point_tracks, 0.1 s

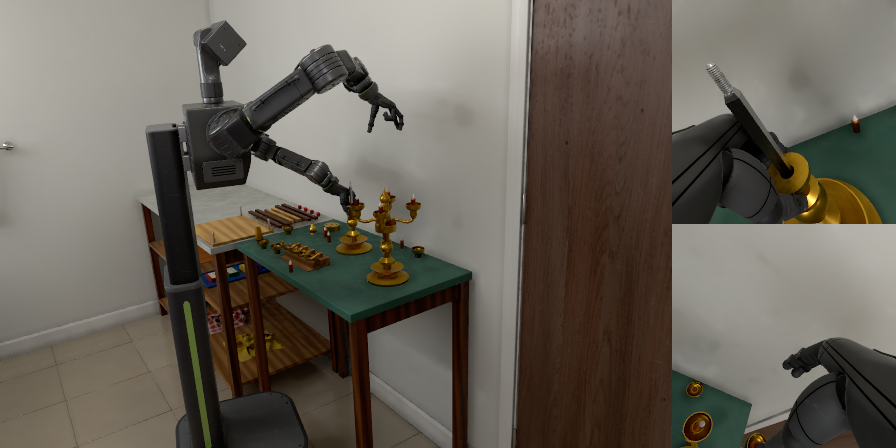R 152 -301 1678, 6 96 29, 95 -14 28, 81, tips 13 -11 103, 20 89 104, 5 90 105, -8 34 56, -18 33 50. L 58 -47 2009, 28 96 8, -73 27 -63, 17, tips 13 -22 104, 20 -52 106, 5 -49 105, -9 -36 47, -18 -35 43. Base. Camera 695, -6 -95 -29
0: (382.1, 88.0, 1.643)
1: (368.6, 128.8, 1.664)
2: (398.2, 125.8, 1.692)
3: (0.013, -0.011, 0.103)
4: (0.020, 0.089, 0.104)
5: (0.005, 0.090, 0.105)
6: (-0.008, 0.034, 0.056)
7: (-0.018, 0.033, 0.050)
10: (341.6, 179.6, 1.999)
11: (347.0, 211.6, 1.998)
12: (353.9, 209.2, 2.021)
13: (0.013, -0.022, 0.104)
14: (0.020, -0.052, 0.106)
15: (0.005, -0.049, 0.105)
16: (-0.009, -0.036, 0.047)
17: (-0.018, -0.035, 0.043)
base: (0.000, 0.000, 0.000)

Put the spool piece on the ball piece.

0: (382.1, 87.9, 1.643)
1: (368.5, 128.8, 1.664)
2: (398.1, 125.7, 1.692)
3: (0.013, -0.010, 0.103)
10: (341.6, 179.3, 1.999)
11: (346.8, 211.4, 1.997)
12: (354.1, 208.8, 2.021)
13: (0.013, -0.021, 0.104)
14: (0.020, -0.054, 0.106)
15: (0.005, -0.051, 0.105)
